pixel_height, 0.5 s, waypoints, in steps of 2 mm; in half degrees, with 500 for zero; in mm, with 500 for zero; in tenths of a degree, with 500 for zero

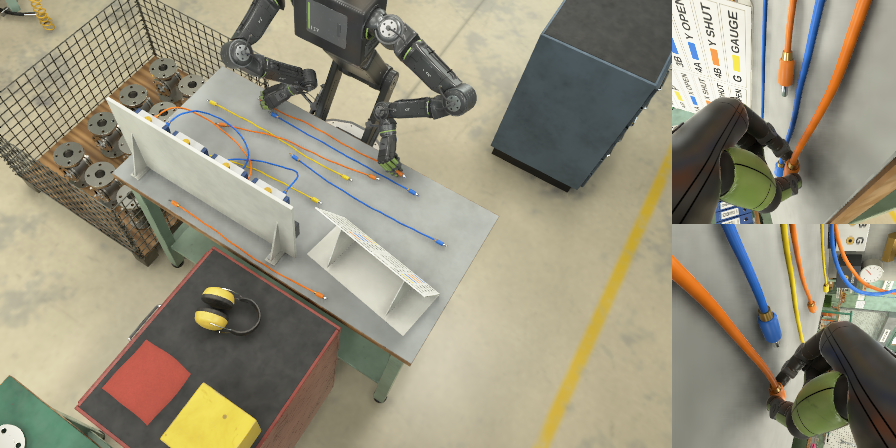R -222 1737 1483, -55 67 50, -67 -1 -74, 2, tips 15 35 123, 17 59 124, 6 45 63, -10 43 56, -22 41 51. L 281 1730 1163, 62 67 -41, 55 0 84, 2, tips 15 -34 124, 18 -58 126, 6 -44 65, -10 -41 57, -22 -41 52. Base. Camera 2550, 3 88 48, 100 -3 0

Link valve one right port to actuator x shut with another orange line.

R252108425506471498498t500507498i500493498m500501499r500499499l501499501 L384165452500500500498t502490497i499511496m500500499r500498498l500499499 B500500500
